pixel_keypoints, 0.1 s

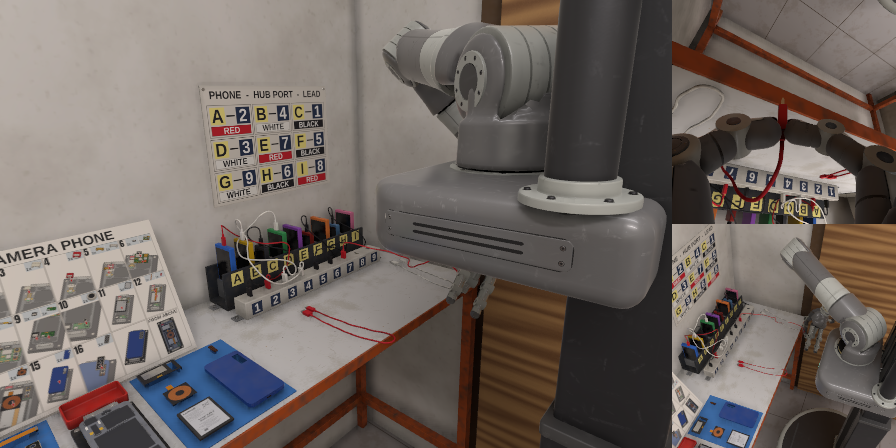R 312 153 1037, -42 81 41, -28 31 -91, 1, tips 0 -15 157, 30 126 155, 0 10 159, -30 126 155. Base. Camera 1267, -4 -96 -27

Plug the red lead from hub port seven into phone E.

R642509495614564494614566500t500512493i500500500m500480487r500500500 B500500500
